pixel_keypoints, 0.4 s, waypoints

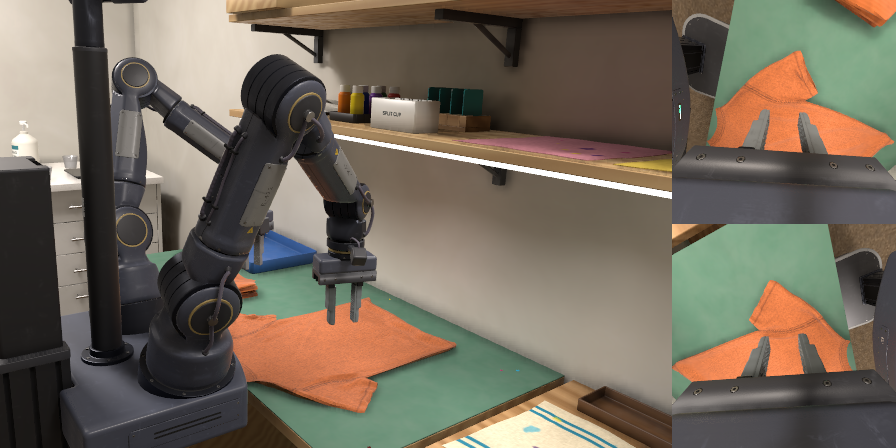R 13 174 1146, -3 97 24, -94 5 -33, 36. L -202 90 1444, -2 97 23, 58 -18 79, 36. Base. Camera 615, 4 -97 -24

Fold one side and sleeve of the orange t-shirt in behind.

R522573499533662494505663506 L458501508470566510464578504 B500500500
